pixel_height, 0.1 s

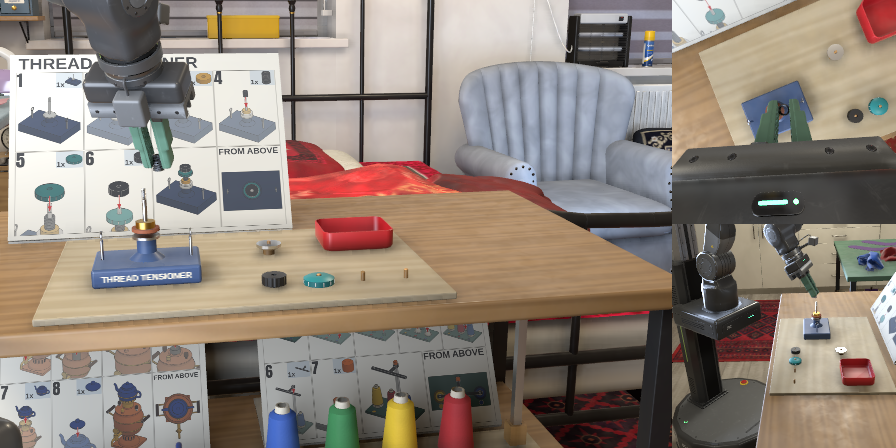R -215 166 993, 6 86 50, 99 0 -11, 12. Camera 328, 0 24 97, 100 0 0

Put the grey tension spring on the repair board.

R187156160500507500488
